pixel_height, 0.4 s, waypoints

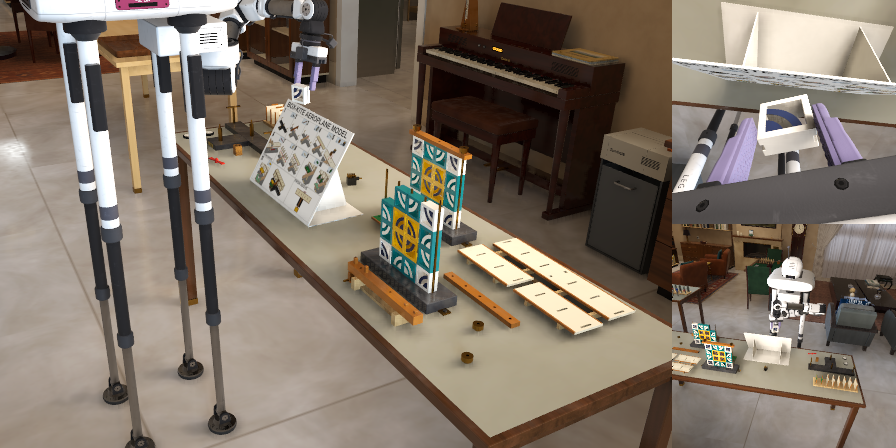R -88 535 2153, -13 98 -12, 77 3 -64, 53. Base. Camera 883, 1 43 90, 100 -2 0

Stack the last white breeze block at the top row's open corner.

R319097348496535502490
